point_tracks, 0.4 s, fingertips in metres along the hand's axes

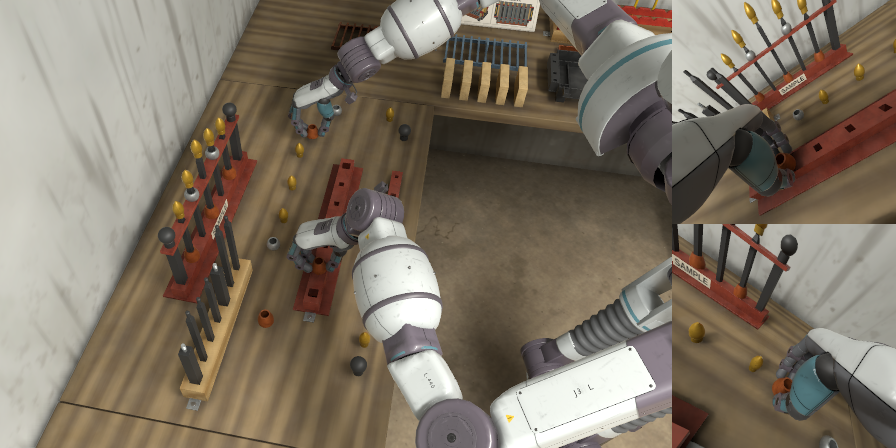R -62 -253 1668, 0 63 77, -98 -15 12, 25, tips 22 35 153, 34 79 154, 9 80 154. L -35 86 1372, 0 63 78, 98 15 -13, 26, tips 21 -35 153, 34 -82 154, 9 -82 154. Camera 1172, 0 -63 -77
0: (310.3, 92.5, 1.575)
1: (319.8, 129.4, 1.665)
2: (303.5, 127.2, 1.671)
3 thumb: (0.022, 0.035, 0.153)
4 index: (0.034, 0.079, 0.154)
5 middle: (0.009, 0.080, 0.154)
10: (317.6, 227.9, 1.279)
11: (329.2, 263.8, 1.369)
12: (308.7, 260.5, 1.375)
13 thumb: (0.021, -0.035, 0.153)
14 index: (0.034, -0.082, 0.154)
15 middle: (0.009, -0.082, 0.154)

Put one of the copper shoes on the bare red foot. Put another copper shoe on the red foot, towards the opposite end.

0: (325.9, 103.1, 1.495)
1: (332.4, 141.0, 1.585)
2: (321.0, 139.5, 1.589)
3 thumb: (0.023, 0.054, 0.148)
4 index: (0.032, 0.070, 0.152)
5 middle: (0.009, 0.071, 0.151)
10: (317.7, 226.3, 1.273)
11: (330.2, 262.5, 1.363)
12: (307.9, 258.9, 1.369)
13 thumb: (0.021, -0.033, 0.153)
14 index: (0.034, -0.084, 0.154)
15 middle: (0.009, -0.084, 0.154)
